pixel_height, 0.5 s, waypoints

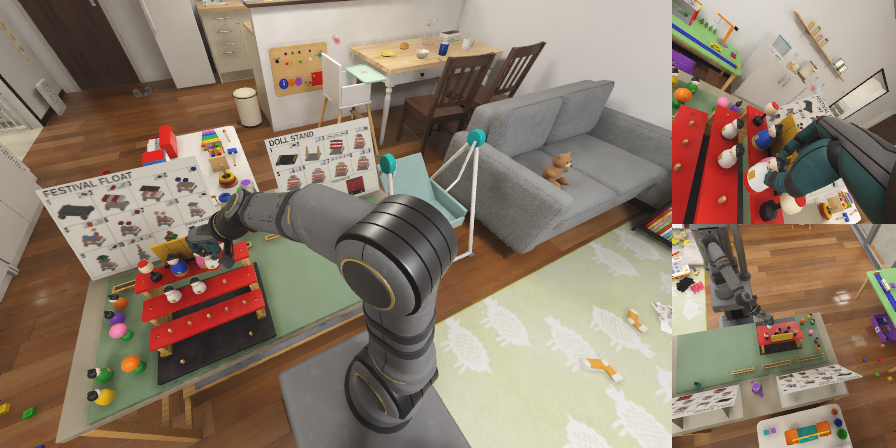R -300 487 340, -20 98 4, -96 -20 21, 8, tips 13 25 105, 13 55 105, 6 37 54. Base. Camera 729, 0 74 67, 100 0 0

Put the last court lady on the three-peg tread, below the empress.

R217268177500500500492t500508498i501493498m500500500 B500500500
